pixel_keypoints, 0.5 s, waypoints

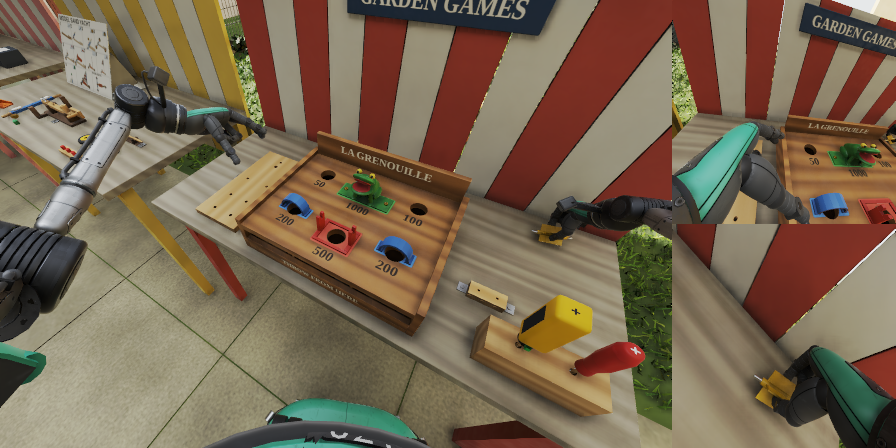R 578 23 689, 2 65 76, 27 -73 62, 5, tips 16 31 123, 16 58 124, 7 45 63, -10 41 56, -22 41 51. L -206 -187 611, 72 59 35, -31 74 -60, 96, tips 15 13 123, 23 -106 124, 6 -106 126, -10 -40 66, -21 -39 60. Base. Head 8 45. Camera 1333, -1 -65 -76

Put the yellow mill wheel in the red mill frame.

R755446454723503463721495457t501512497i501488496m500500500r500502499l501499500 L367324500t500500500i500500500m500500500r500500500l500500500 B500500500 E500499
